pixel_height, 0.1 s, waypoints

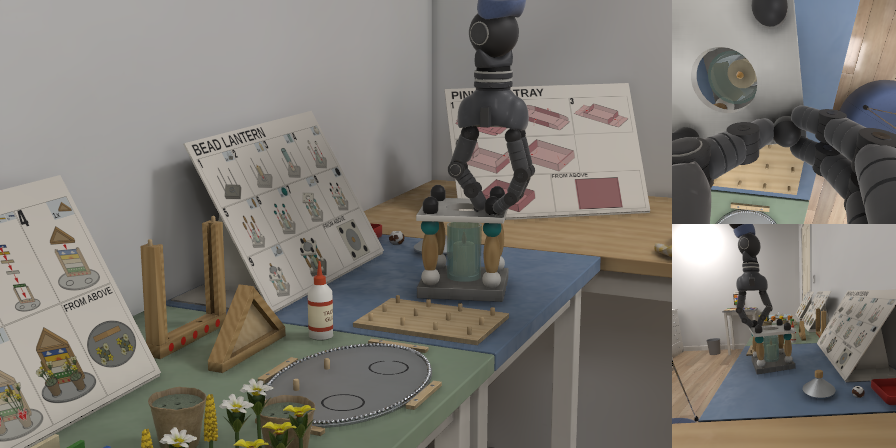R 242 372 1751, 0 100 -1, 92 0 -39, 13, tips 0 -19 176, 15 16 178, -15 17 177. Base. Camera 538, 0 23 97, 100 2 0

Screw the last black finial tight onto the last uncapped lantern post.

R491198166501549500488t500513495i500491496m500490496 B500500500
